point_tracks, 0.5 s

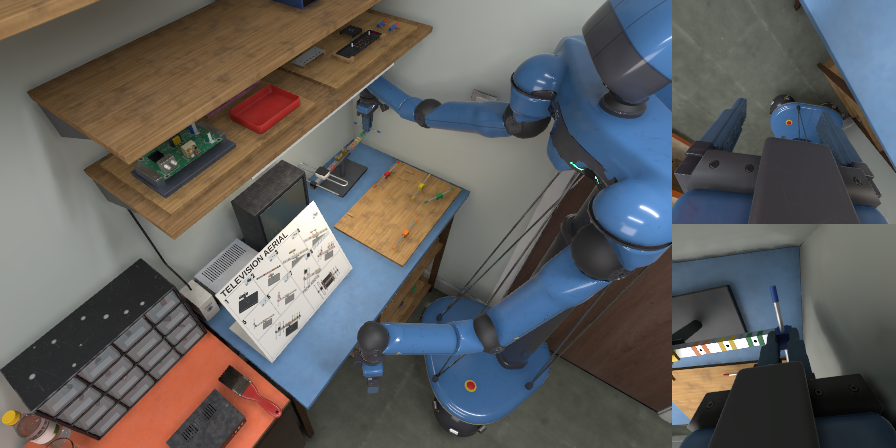R 134 -420 1693, 4 62 78, 55 -67 51, 15. L 96 410 1107, 4 63 78, -4 -77 63, 94. Base. Camera 1196, -4 -63 -77
0: (367.0, 100.6, 1.599)
1: (364.2, 127.1, 1.684)
2: (368.4, 122.7, 1.702)
10: (370.6, 353.4, 1.014)
11: (367.5, 349.6, 1.143)
12: (371.5, 390.8, 1.071)
base: (0.000, 0.000, 0.000)

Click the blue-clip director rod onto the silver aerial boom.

0: (367.0, 103.2, 1.610)
1: (365.2, 128.6, 1.698)
2: (367.5, 126.1, 1.708)
10: (370.1, 352.6, 1.015)
11: (367.1, 349.0, 1.144)
12: (371.1, 390.1, 1.072)
